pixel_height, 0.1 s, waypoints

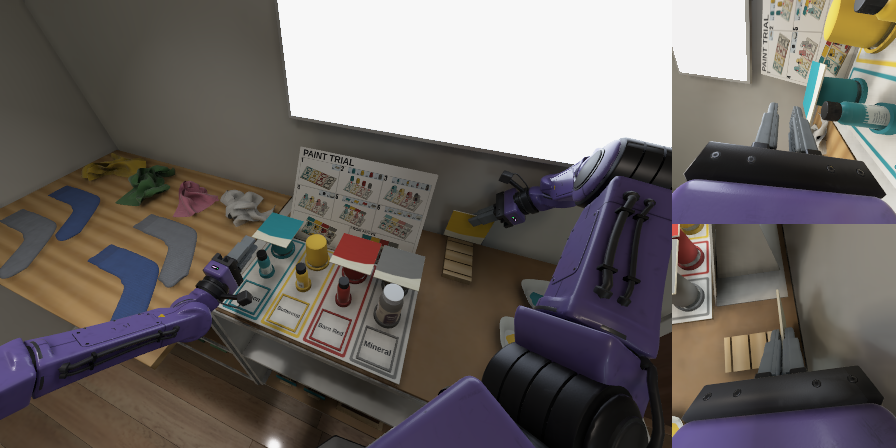R 412 539 560, -57 76 31, 37 -10 92, 6. L -224 514 441, 40 -5 92, -4 100 7, 19. Base. Camera 684, 0 70 71, 100 0 0

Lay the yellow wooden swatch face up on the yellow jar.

R475215171495500502494 L253255176509503505507 B500500500
